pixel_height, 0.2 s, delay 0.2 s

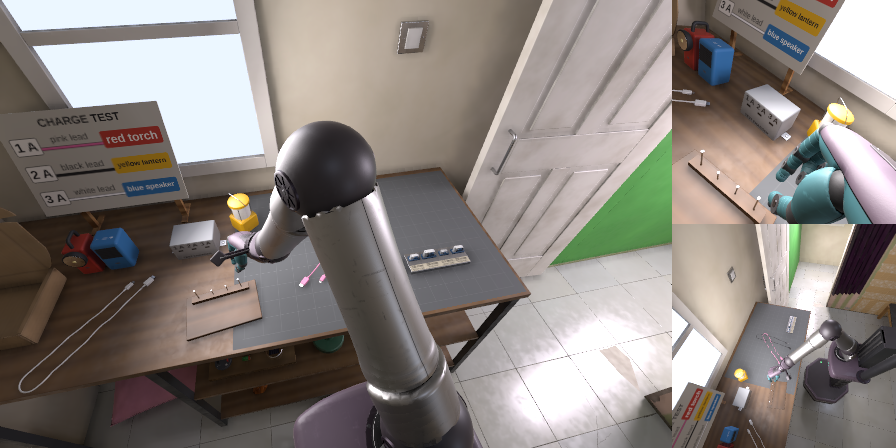R -262 664 464, -31 95 -6, -54 -12 83, 4, tips 15 33 124, 15 61 126, 7 43 74, -10 40 66, -21 39 60. Base. Camera 808, 0 74 68, 100 0 0

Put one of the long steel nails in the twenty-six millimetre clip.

R199272136507495467499t500500501i500500500m500500500r500499500l500500500
